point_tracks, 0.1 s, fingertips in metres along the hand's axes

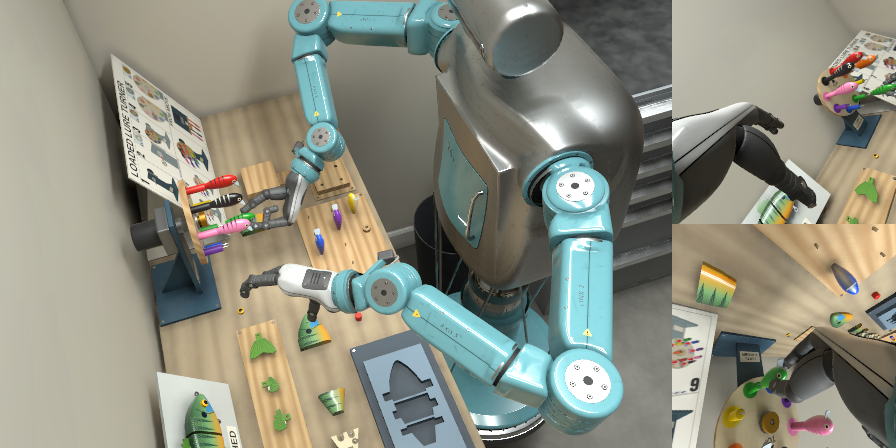R -180 -14 1365, -95 29 -12, 27 95 18, 6, tips 16 32 124, 15 60 125, 7 45 62. L -90 128 1084, -44 48 76, 87 44 23, 96, tips 15 12 123, 21 -106 124, 4 -106 125. Base. Camera 1182, -8 -62 -78
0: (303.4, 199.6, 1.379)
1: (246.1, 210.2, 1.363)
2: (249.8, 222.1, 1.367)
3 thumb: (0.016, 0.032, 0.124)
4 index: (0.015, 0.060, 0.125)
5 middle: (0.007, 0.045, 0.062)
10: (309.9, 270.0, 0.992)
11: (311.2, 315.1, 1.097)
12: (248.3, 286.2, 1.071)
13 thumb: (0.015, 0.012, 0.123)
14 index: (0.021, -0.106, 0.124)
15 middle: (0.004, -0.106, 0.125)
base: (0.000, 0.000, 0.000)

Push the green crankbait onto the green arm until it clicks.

0: (301.5, 200.7, 1.379)
1: (244.6, 212.7, 1.363)
2: (247.4, 221.8, 1.367)
3 thumb: (0.018, 0.047, 0.119)
4 index: (0.018, 0.047, 0.121)
